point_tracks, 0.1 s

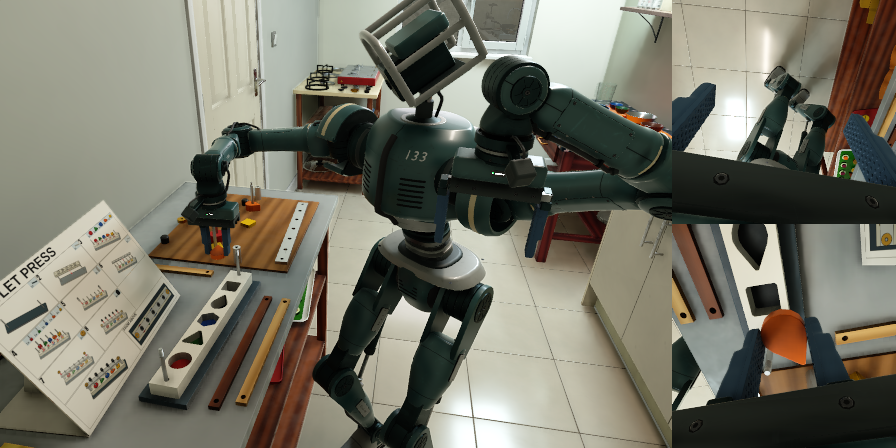R -287 61 1136, -2 89 46, -99 -7 10, 36. L 205 22 649, -2 88 47, -96 -16 25, 110. Base. Camera 740, 3 -88 -47
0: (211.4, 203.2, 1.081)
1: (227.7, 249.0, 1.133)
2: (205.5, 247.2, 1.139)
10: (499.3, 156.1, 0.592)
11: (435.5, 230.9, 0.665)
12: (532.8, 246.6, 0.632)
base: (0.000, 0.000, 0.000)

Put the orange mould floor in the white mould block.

0: (210.6, 216.8, 1.053)
1: (219.7, 263.0, 1.106)
2: (212.0, 261.5, 1.110)
10: (499.4, 156.1, 0.592)
11: (435.6, 230.9, 0.665)
12: (532.9, 246.6, 0.632)
